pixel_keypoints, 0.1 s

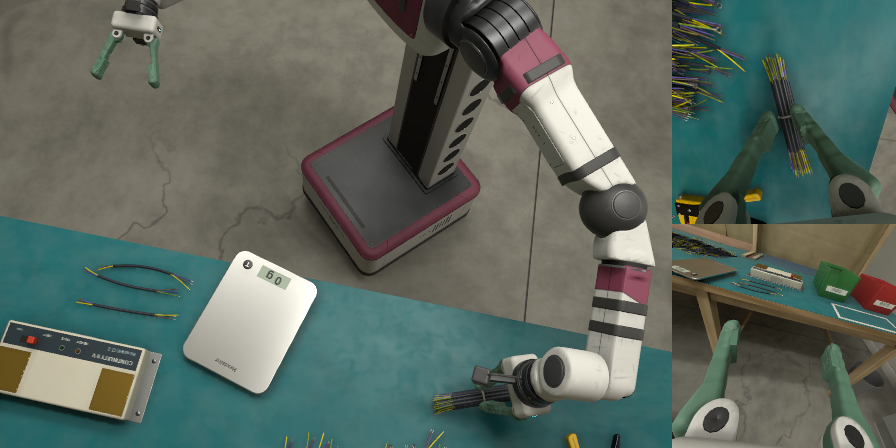R -409 -287 1146, -17 98 -13, -98 -17 7, 100. L 253 283 977, -32 39 87, -16 -92 35, 18. Camera 1827, 1 -36 -93

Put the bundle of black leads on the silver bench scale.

L694737500646724504655782495
